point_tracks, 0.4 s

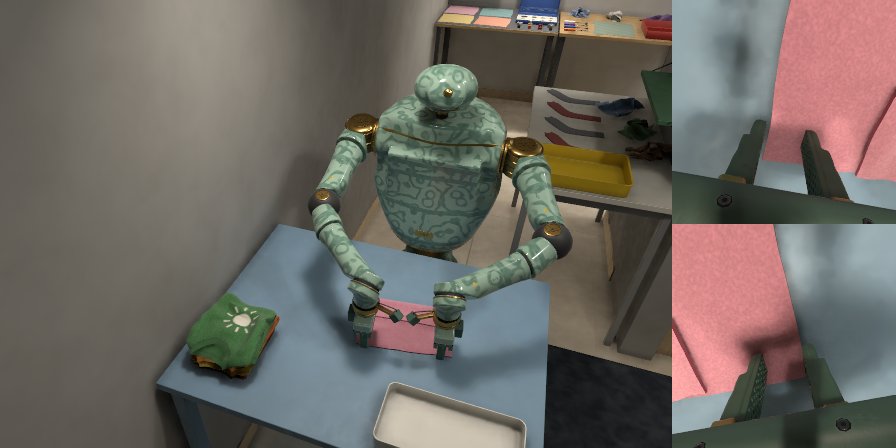R 81 308 1347, 3 76 65, -22 64 -74, 35. L 278 331 1313, 3 76 65, 21 -65 74, 35. Base. Camera 1072, -2 -80 -60
0: (364.9, 307.6, 1.269)
1: (366.4, 328.1, 1.367)
2: (362.9, 344.4, 1.327)
10: (444.7, 319.3, 1.235)
11: (440.2, 339.2, 1.334)
12: (439.1, 356.4, 1.293)
base: (0.000, 0.000, 0.000)

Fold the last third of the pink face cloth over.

0: (365.0, 308.6, 1.271)
1: (366.4, 329.3, 1.368)
2: (363.1, 344.7, 1.330)
10: (444.8, 319.9, 1.236)
11: (440.2, 340.2, 1.334)
12: (439.2, 356.4, 1.295)
